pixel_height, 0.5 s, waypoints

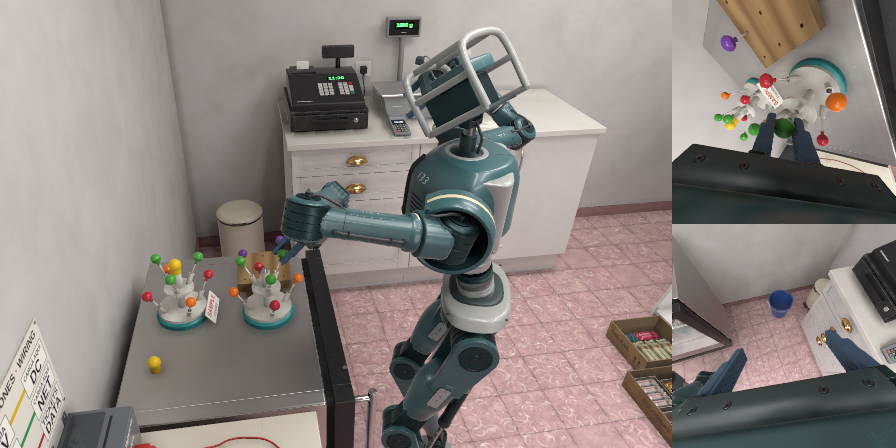R 253 594 1741, -63 75 22, 1 -27 96, 110. L -134 787 1119, -66 73 -20, 65 41 -64, 24. Base. Camera 943, 0 53 85, 100 -1 0

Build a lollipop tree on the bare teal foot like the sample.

R408103348 L280254154500500500516 B500500500
